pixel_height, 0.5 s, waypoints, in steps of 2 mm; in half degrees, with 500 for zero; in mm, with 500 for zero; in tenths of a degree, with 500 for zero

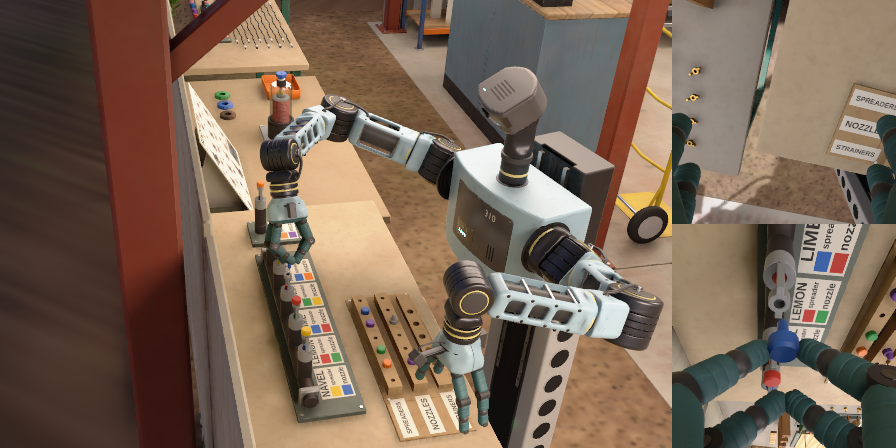R -48 988 1408, 15 90 -41, 94 0 33, 14, tips 18 -15 130, 19 15 130, -19 6 127, -19 -5 127. L 234 950 977, 0 100 0, -45 0 89, 112, tips 19 66 131, 19 -66 131, -19 -66 131, -19 66 131. Base. Camera 2076, 2 54 84, 100 -5 0

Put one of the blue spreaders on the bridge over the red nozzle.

R289259541501500501487t500505499i500491497m500500501r500501500 L450394563 B500500500
